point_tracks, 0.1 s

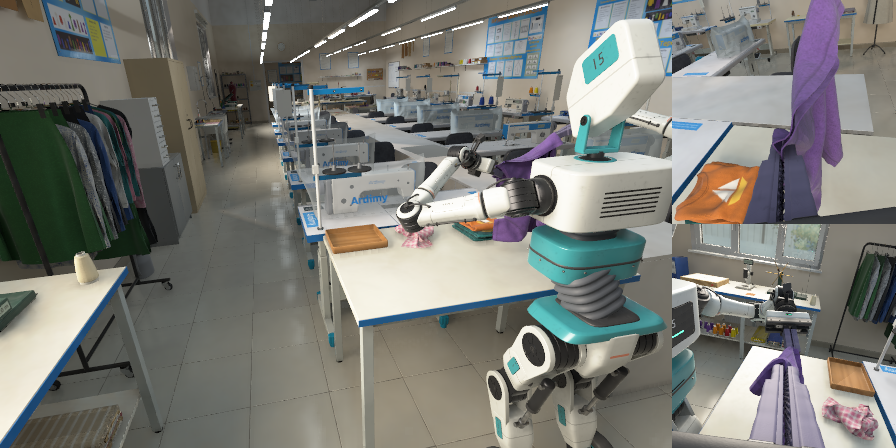R 850 -340 1400, -90 42 -13, -29 -34 89, 3. L 636 -196 1428, 80 18 57, 51 30 -81, 3. Base. Camera 743, -5 -93 -37
0: (582.0, 122.2, 1.416)
1: (559.2, 134.6, 1.390)
2: (554.1, 133.9, 1.411)
10: (480.1, 164.5, 1.359)
11: (500.1, 173.5, 1.419)
12: (495.1, 172.4, 1.437)
base: (0.000, 0.000, 0.000)

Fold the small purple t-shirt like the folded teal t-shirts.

0: (581.6, 123.0, 1.411)
1: (558.2, 135.7, 1.388)
2: (552.8, 134.8, 1.411)
10: (476.5, 158.8, 1.347)
11: (496.5, 169.8, 1.406)
12: (491.9, 168.7, 1.423)
